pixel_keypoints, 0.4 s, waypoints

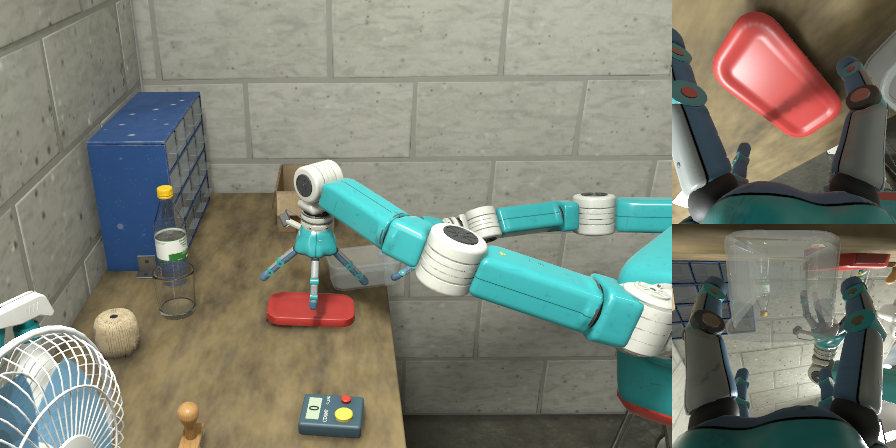R 109 41 1465, -97 18 -15, 8 -33 -94, 126, tips 0 -73 123, 72 0 123, 0 72 123, -72 0 123. L -42 116 1339, -5 90 43, -1 -43 90, 124, tips 0 69 124, 97 0 108, 0 -68 123, -96 0 109. Camera 744, -1 -91 -43

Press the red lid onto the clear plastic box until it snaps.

R604512500545542497556512504t500510500i490500500m500490500r510500500 L479517505477574500476626511t500491500i500500500m500510500r500500500
